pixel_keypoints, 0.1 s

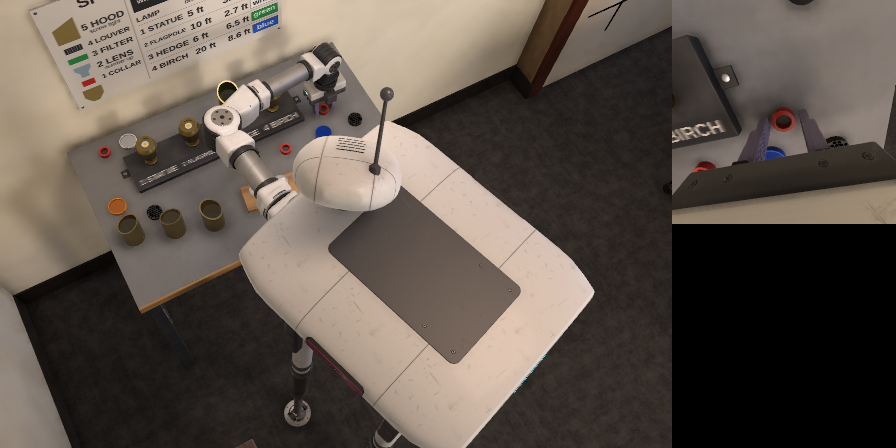R -36 -340 2018, -5 42 91, 88 -42 24, 41. Base. Camera 1719, 5 -41 -91

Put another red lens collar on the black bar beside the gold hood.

R488288500480329501493321499 B500500500
